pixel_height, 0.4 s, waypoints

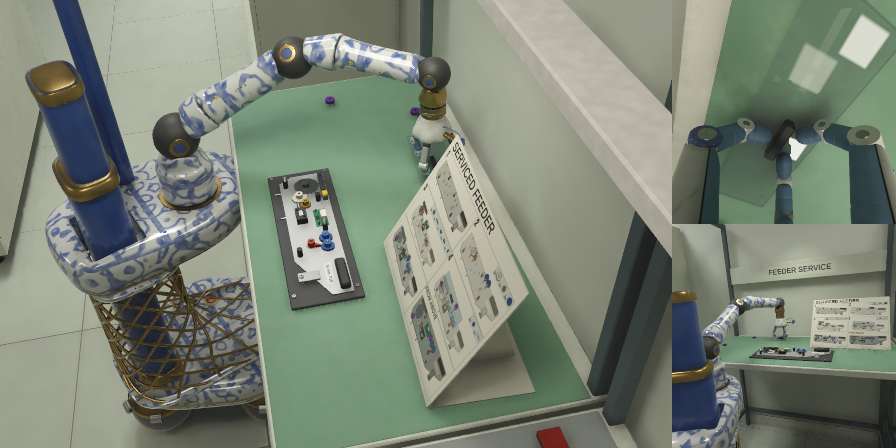R 159 1087 1394, 0 100 0, -99 0 -10, 29, tips 0 -23 133, 19 11 132, -19 11 132. Base. Camera 1093, -4 67 74, 100 7 0

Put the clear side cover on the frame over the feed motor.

R430165006500500500489t500506499i495496500m505497500 B500500500
